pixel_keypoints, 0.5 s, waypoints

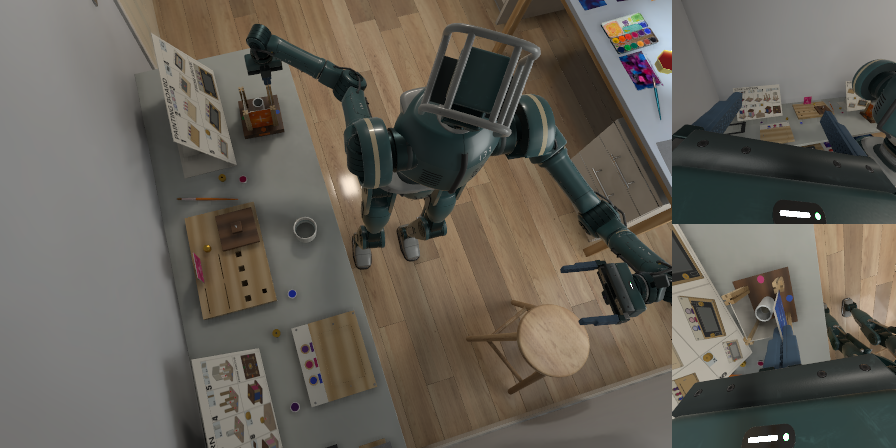R -231 -480 1556, -3 30 95, 98 -20 9, 1. L 522 153 1009, -100 10 1, -8 -85 52, 110. Base. Camera 1571, 3 -30 -95

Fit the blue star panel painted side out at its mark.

R428262524431295522434294522 L793595500 B500500500
